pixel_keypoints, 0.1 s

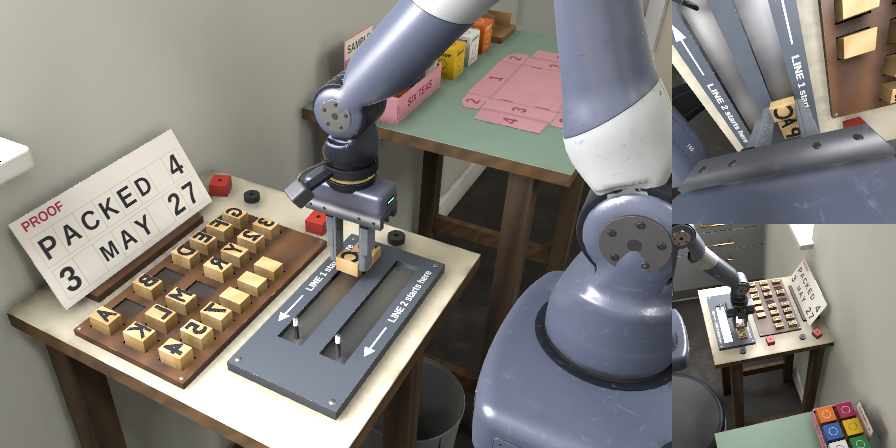R 20 43 924, 2 82 57, -86 -28 43, 33. Base. Camera 607, -1 -82 -57

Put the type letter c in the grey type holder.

R513440507528559508500545504 B500500500
